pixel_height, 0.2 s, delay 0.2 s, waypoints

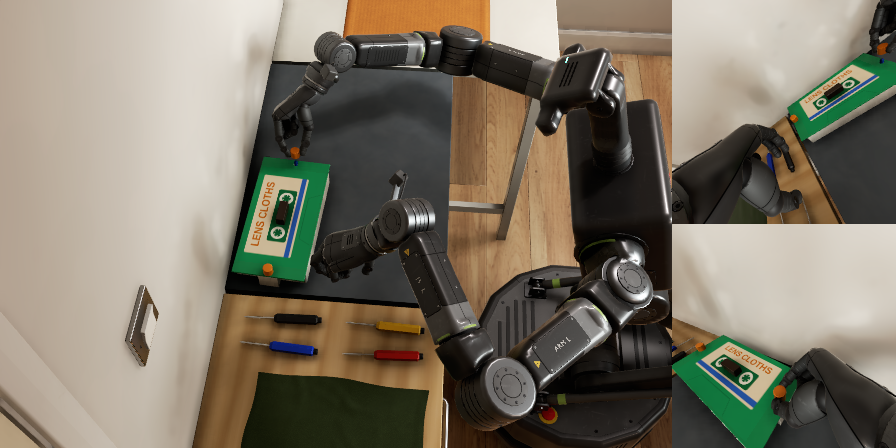R -134 1317 1054, 6 79 -61, -100 1 -9, 6, tips 16 32 124, 15 61 126, 7 45 63, -10 43 56, -22 41 51. L -26 1262 731, 0 100 0, 99 0 -10, 56, tips 15 -11 124, 24 -82 125, 6 -82 125, -10 -40 66, -21 -39 60. Base. Camera 1399, -3 84 55, 100 4 0

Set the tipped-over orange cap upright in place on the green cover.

R294151077500500500494t501509497i502490497m500500500r500500500l501499501 L346267138500500501501t500500500i500500500m500500500r500500499l500500500 B500500500
